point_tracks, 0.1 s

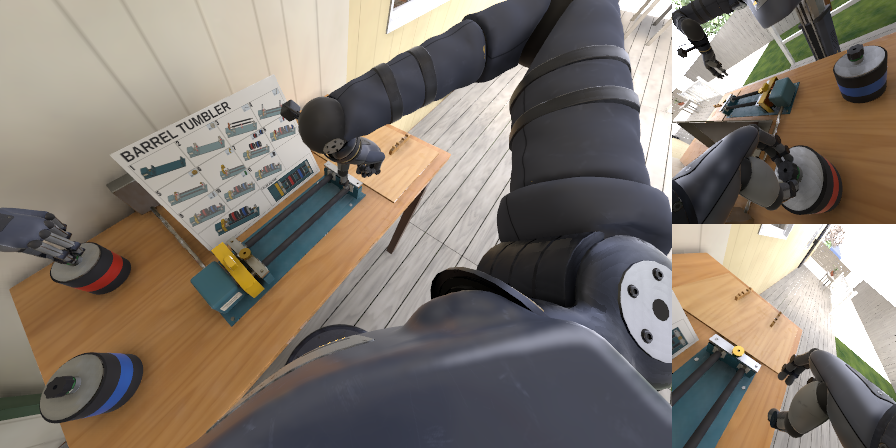R 43 -109 527, 0 53 85, 67 -63 39, 42, tips 15 18 124, 23 75 125, 6 75 125, -10 40 66, -22 39 60. L -583 68 482, -1 52 85, -100 1 -1, 21, tips 16 -25 124, 24 -62 125, 6 -61 125, -10 -42 56, -22 -42 51. Base. Camera 1408, 0 -52 -85
0: (357.6, 132.3, 0.425)
1: (344.6, 184.1, 0.514)
2: (361.5, 169.6, 0.539)
3: (0.015, 0.018, 0.124)
4: (0.023, 0.075, 0.125)
5: (0.006, 0.075, 0.125)
6: (-0.010, 0.040, 0.066)
7: (-0.022, 0.039, 0.060)
10: (-8.6, 226.3, 0.380)
11: (54.3, 254.8, 0.482)
12: (73.8, 254.6, 0.483)
13: (0.016, -0.025, 0.124)
14: (0.024, -0.062, 0.125)
15: (0.006, -0.061, 0.125)
16: (-0.010, -0.042, 0.056)
17: (-0.022, -0.042, 0.051)
base: (0.000, 0.000, 0.000)

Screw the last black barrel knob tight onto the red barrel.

0: (358.0, 131.9, 0.425)
1: (345.0, 183.8, 0.515)
2: (361.8, 169.4, 0.539)
3: (0.015, 0.019, 0.124)
4: (0.023, 0.076, 0.126)
6: (-0.010, 0.040, 0.065)
7: (-0.021, 0.039, 0.059)
10: (-5.6, 224.5, 0.382)
11: (62.4, 250.7, 0.487)
12: (69.4, 256.1, 0.481)
13: (0.014, -0.045, 0.118)
14: (0.022, -0.052, 0.121)
15: (0.006, -0.051, 0.120)
16: (-0.011, -0.043, 0.056)
